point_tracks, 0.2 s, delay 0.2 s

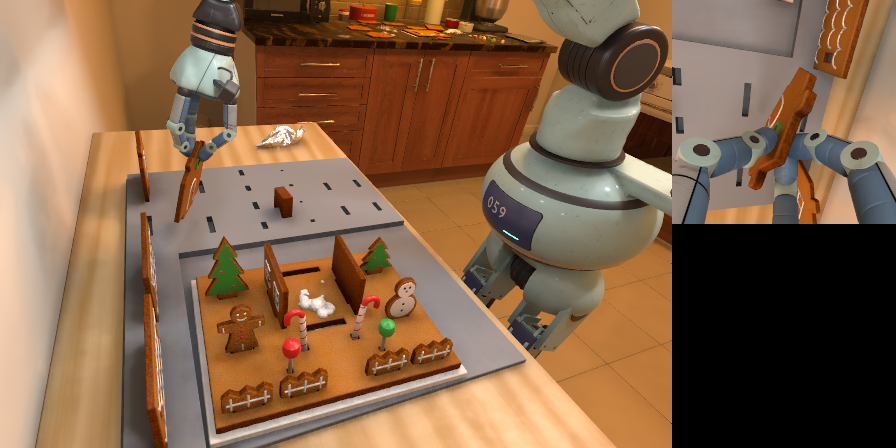R -218 -114 640, -30 87 40, -95 -25 -18, 4, tips 0 -14 146, 6 5 143, -6 5 143. Base. Camera 447, 10 -83 -55
0: (206.9, 69.7, 0.593)
1: (200.8, 151.1, 0.643)
2: (185.1, 146.8, 0.638)
3: (0.000, -0.014, 0.146)
4: (0.006, 0.005, 0.143)
5: (-0.006, 0.005, 0.143)
base: (0.000, 0.000, 0.000)

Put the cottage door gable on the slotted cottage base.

0: (277.4, 64.7, 0.563)
1: (269.6, 150.3, 0.617)
2: (258.4, 145.7, 0.622)
3: (0.000, 0.000, 0.139)
4: (-0.004, -0.002, 0.135)
5: (0.004, -0.002, 0.136)
